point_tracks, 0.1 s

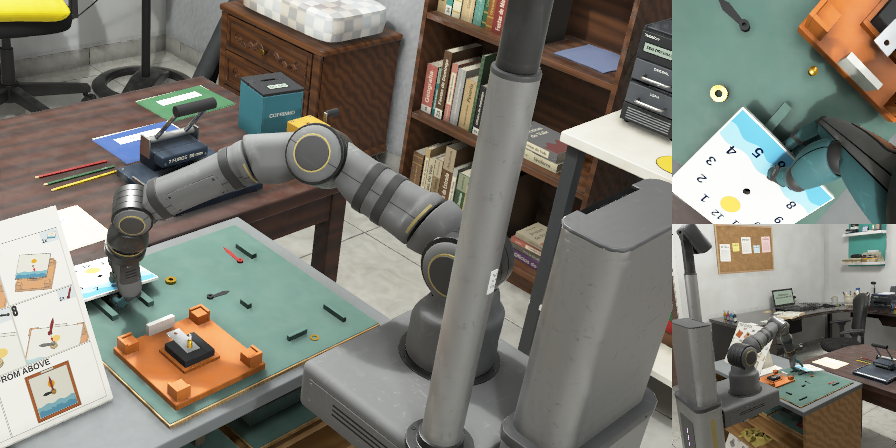R -379 102 1650, -55 12 83, 25 97 2, 9, tips 13 32 104, 18 54 105, 3 53 106. Base. Camera 974, 10 -86 -49
0: (140.5, 276.9, 1.550)
1: (111.6, 274.3, 1.649)
2: (115.8, 290.3, 1.650)
3: (0.013, 0.032, 0.104)
4: (0.018, 0.054, 0.105)
5: (0.003, 0.053, 0.106)
base: (0.000, 0.000, 0.000)

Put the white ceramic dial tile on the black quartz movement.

0: (140.5, 276.8, 1.550)
1: (111.8, 275.3, 1.649)
2: (115.5, 289.2, 1.650)
3: (0.013, 0.035, 0.104)
4: (0.018, 0.055, 0.105)
5: (0.003, 0.052, 0.105)
